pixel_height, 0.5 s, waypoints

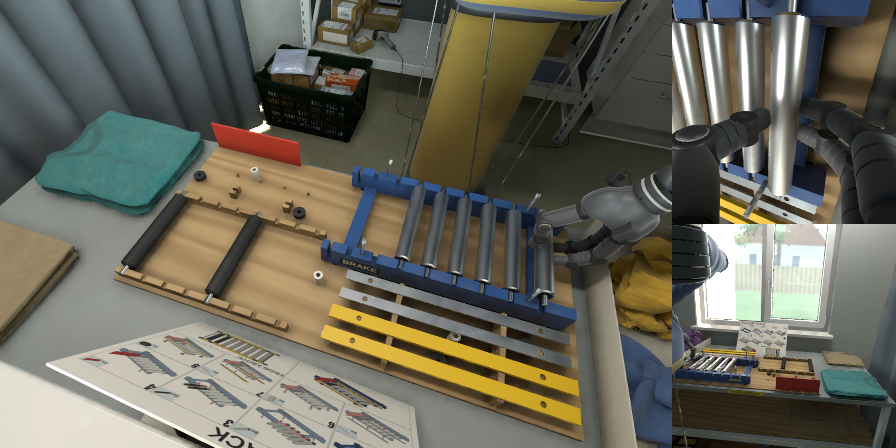R 415 560 353, -33 94 11, 89 35 -30, 26, tips 0 -24 176, 15 24 178, -15 24 178. Base. Camera 653, 0 81 59, 100 0 0

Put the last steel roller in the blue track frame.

R543251075499499499486t500517493i500485495m500485495 B500500500
